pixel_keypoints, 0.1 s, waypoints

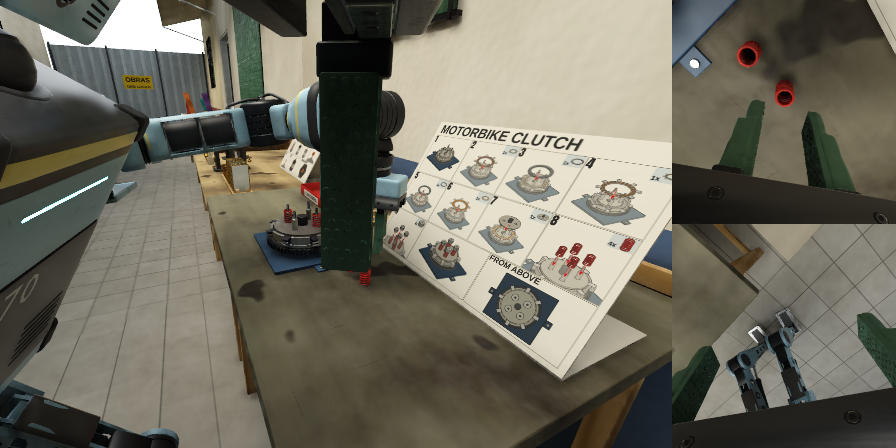R -4 29 76, -1 93 36, -14 36 -92, 110. L 52 33 543, -1 93 37, 89 18 -43, 31. Base. Camera 307, 1 -93 -36

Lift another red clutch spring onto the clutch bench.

R466026495509516502287974500 L525385512534495506509485516 B499500500
